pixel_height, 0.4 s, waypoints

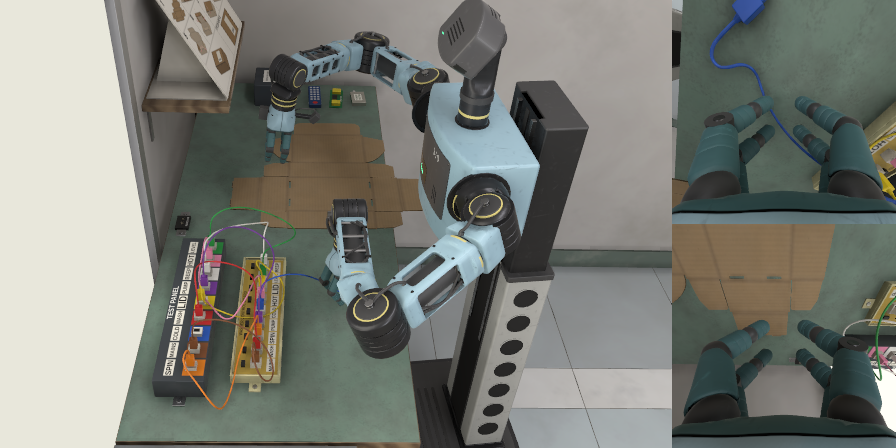R -112 998 1468, -15 99 -1, 5 0 -100, 28, tips 19 -22 131, 19 22 131, -19 22 131, -19 -22 131. L 61 1130 1122, 0 100 0, -89 0 -46, 21, tips 19 19 131, 19 -18 131, -19 -18 131, -19 19 131. Base. Camera 1173, 2 64 77, 100 -4 0

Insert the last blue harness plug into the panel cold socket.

R299177169500457497501t500499500i500500500m500500500r500500500 L337269134500489501506t500503500i500497500m500497500r500503500 B500500500
